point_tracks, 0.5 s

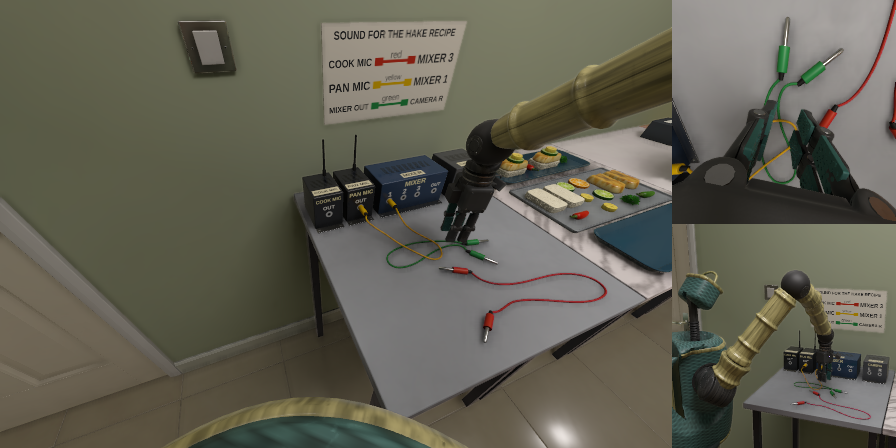R 306 16 644, 0 76 65, -2 65 -76, 29. Camera 504, 0 -76 -65
0: (470.3, 189.4, 0.566)
1: (450.8, 222.9, 0.662)
2: (457.3, 235.6, 0.625)

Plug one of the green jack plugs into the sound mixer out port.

0: (498.5, 195.8, 0.556)
1: (479.2, 229.7, 0.650)
2: (478.5, 241.7, 0.616)
